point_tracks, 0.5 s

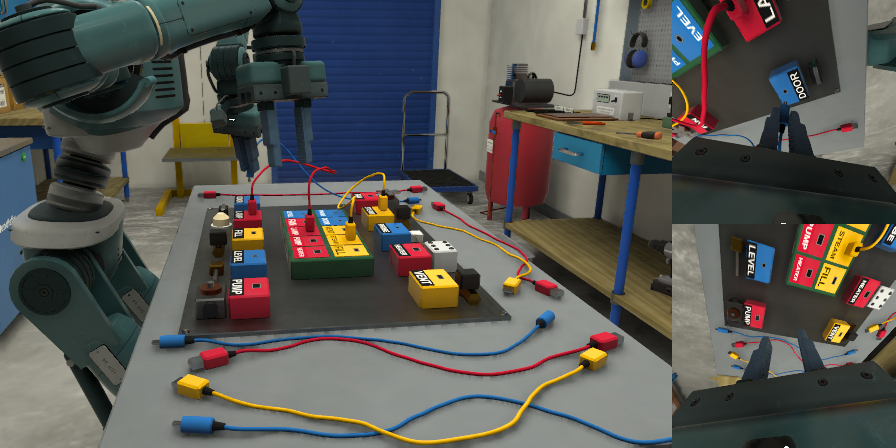R -61 -90 814, 9 98 16, 82 -16 56, 36. L -175 -119 1234, 11 86 50, -87 -16 46, 13. Base. Camera 336, 0 -96 -27
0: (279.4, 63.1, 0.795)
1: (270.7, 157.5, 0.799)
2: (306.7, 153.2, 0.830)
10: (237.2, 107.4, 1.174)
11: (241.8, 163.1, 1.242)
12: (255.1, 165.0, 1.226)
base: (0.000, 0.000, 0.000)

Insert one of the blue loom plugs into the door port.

0: (279.3, 63.2, 0.795)
1: (270.6, 157.6, 0.799)
2: (306.6, 153.3, 0.830)
10: (231.6, 130.8, 1.154)
11: (244.4, 176.9, 1.243)
12: (253.1, 177.9, 1.236)
